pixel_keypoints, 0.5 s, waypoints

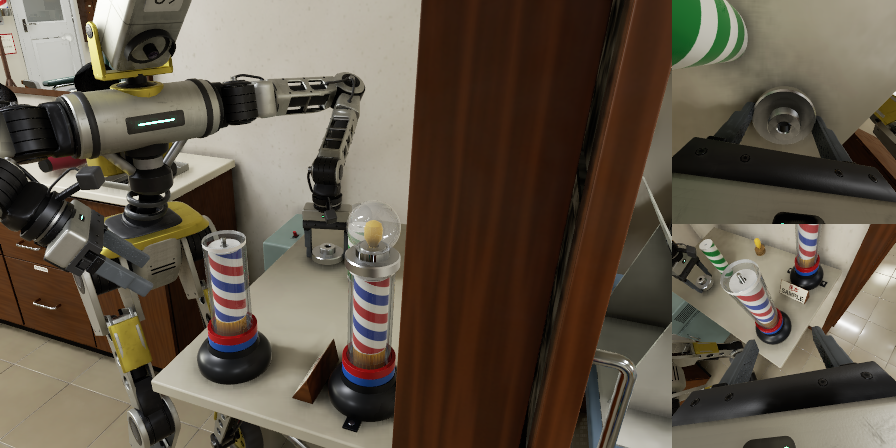R -277 67 721, 66 54 53, 37 38 -85, 76. L -20 69 1236, 0 91 42, -99 -5 12, 79. Base. Camera 1399, 0 -91 -42

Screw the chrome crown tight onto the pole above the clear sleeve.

R225502500 L470406372452491356491481397 B500500500
